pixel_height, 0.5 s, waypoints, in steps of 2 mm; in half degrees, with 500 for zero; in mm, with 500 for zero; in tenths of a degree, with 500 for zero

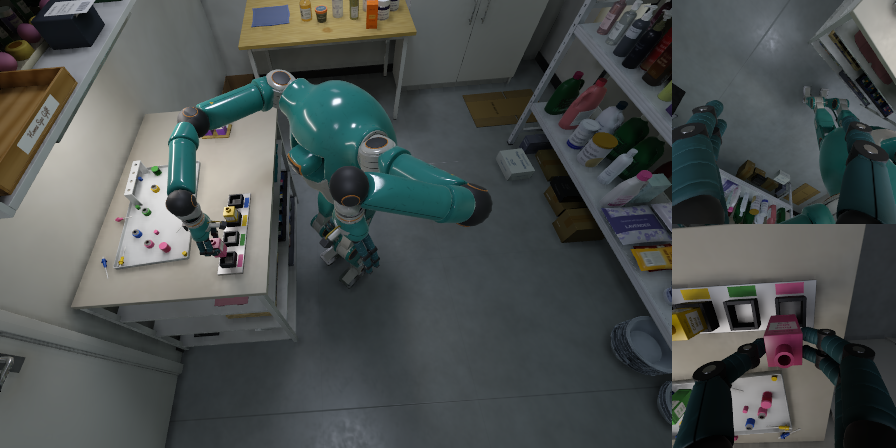R -447 897 483, 0 100 0, 6 0 -100, 32, tips 0 -25 145, 12 24 146, -12 25 146. L 1 681 353, 0 100 0, -68 0 73, 126, tips 0 75 145, 12 -74 147, -12 -74 147. Base. Camera 1874, -4 85 52, 100 5 0

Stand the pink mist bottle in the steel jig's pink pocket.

R218247484500500500485t500513496i500489497m500490497 L349245597500500500500 B499500500
